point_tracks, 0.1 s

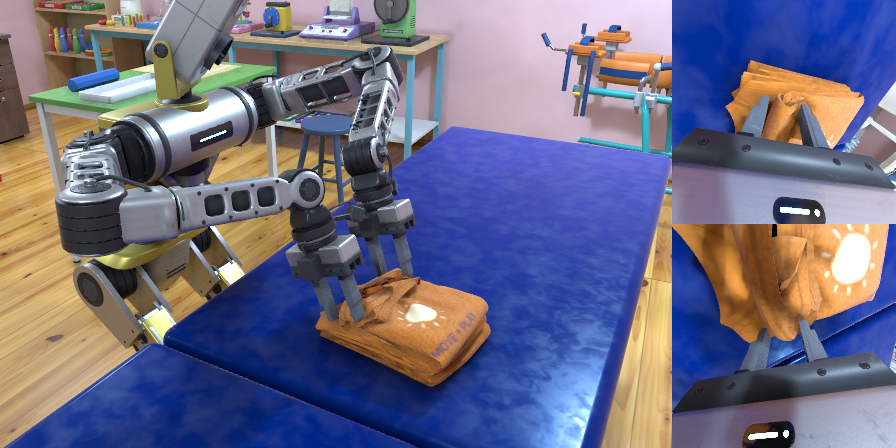R 13 139 969, 33 91 25, 76 -10 -64, 41. L 103 82 1087, 27 94 19, 76 -9 -64, 42. Base. Camera 615, -1 -90 -43
0: (318.0, 242.1, 0.940)
1: (328.7, 311.1, 0.989)
2: (358.6, 310.9, 0.950)
10: (375.6, 205.0, 1.064)
11: (408.1, 268.6, 1.067)
12: (379.2, 270.2, 1.107)
base: (0.000, 0.000, 0.000)

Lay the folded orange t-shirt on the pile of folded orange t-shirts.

0: (317.1, 242.2, 0.941)
1: (327.3, 310.9, 0.991)
2: (357.2, 311.0, 0.952)
10: (375.2, 205.2, 1.065)
11: (407.2, 268.9, 1.068)
12: (378.3, 270.3, 1.108)
